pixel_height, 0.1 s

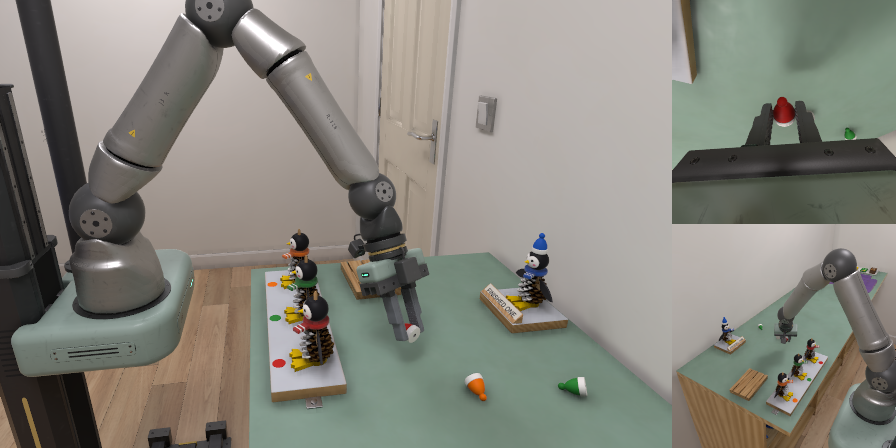R 119 414 619, 27 90 -34, 78 0 62, 27. Base. Camera 485, 0 35 94, 100 0 0

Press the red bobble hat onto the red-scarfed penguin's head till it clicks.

R399323082518500514473 B500500500
